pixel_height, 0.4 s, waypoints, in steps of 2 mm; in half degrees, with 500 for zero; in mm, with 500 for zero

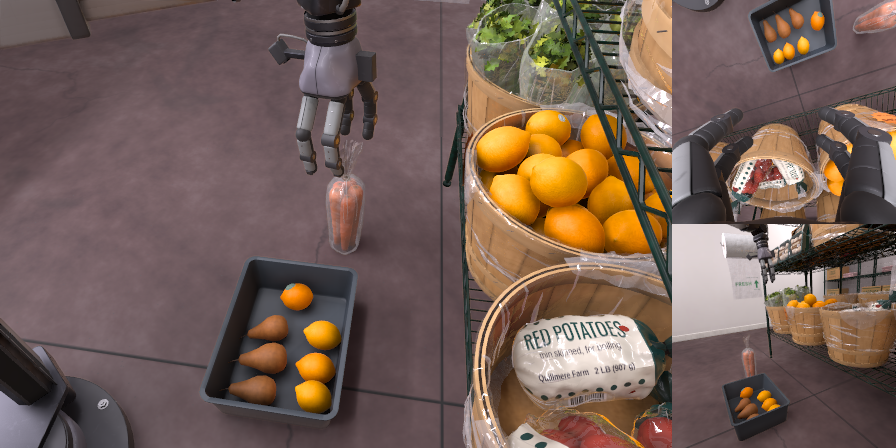R 9 402 513, 9 99 -9, 45 5 89, 84, tips 18 -53 147, 18 47 146, -18 47 146, -18 -47 146. Camera 1203, 0 74 67, 100 0 0

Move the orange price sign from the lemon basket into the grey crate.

R369122406489468494468t500514494i500481485m500481485r500519485
